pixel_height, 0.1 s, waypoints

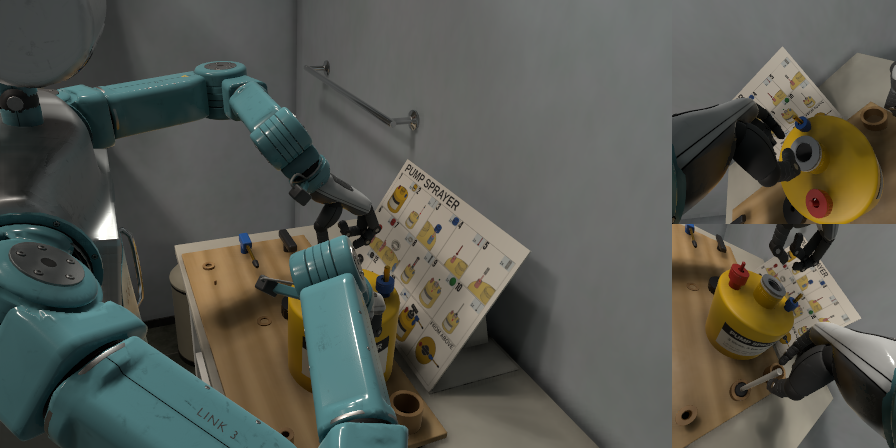R 49 515 589, -1 100 0, 54 0 84, 16, tips 15 25 124, 16 68 125, 6 43 74. L 37 451 764, 0 100 0, -92 0 -38, 10, tips 17 -29 107, 18 -64 108, 6 -43 74. Base. Camera 696, 2 47 88, 100 -5 0

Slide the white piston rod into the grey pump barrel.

R353356175500499499499t500500500i499500501m501500500 L345250245500500500501t500500500i500499501m500500500 B500500500
